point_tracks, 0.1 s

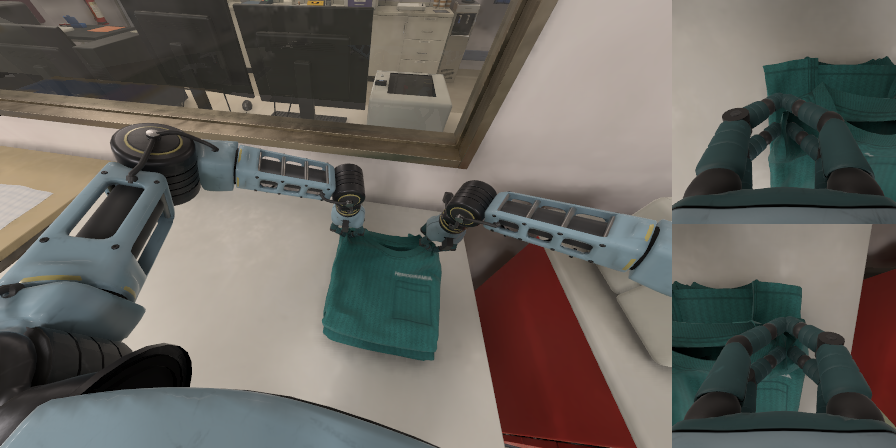R 268 51 627, 6 40 91, 98 15 -13, 0, tips 19 -2 131, 19 6 133, -19 11 130, -19 -4 131. L 36 13 652, 5 40 91, 98 15 -12, 0, tips 18 3 130, 19 -6 132, -19 -9 130, -19 9 130. Base. Head 15 50. Camera 661, 0 -64 -77
0: (448.3, 224.0, 0.517)
1: (427.2, 240.6, 0.628)
2: (434.6, 241.7, 0.626)
3: (0.019, -0.002, 0.131)
4: (0.019, 0.006, 0.133)
5: (-0.019, 0.011, 0.130)
6: (-0.019, -0.004, 0.131)
10: (347.2, 208.4, 0.543)
11: (350.8, 228.1, 0.651)
12: (344.0, 227.0, 0.653)
13: (0.018, 0.003, 0.130)
14: (0.019, -0.006, 0.132)
15: (-0.019, -0.009, 0.130)
16: (-0.019, 0.009, 0.130)
base: (0.000, 0.000, 0.000)
head: (0.262, 0.873)

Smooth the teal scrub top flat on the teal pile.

0: (451.1, 223.9, 0.500)
1: (429.0, 241.4, 0.610)
2: (436.7, 242.5, 0.608)
3: (0.019, 0.030, 0.105)
4: (0.019, -0.043, 0.085)
5: (-0.019, -0.032, 0.093)
6: (-0.019, 0.037, 0.090)
10: (346.6, 207.8, 0.525)
11: (350.4, 228.4, 0.633)
12: (343.4, 227.4, 0.636)
13: (0.018, -0.028, 0.106)
14: (0.019, 0.040, 0.087)
15: (-0.019, 0.034, 0.093)
16: (-0.019, -0.035, 0.092)
head: (0.260, 0.872)
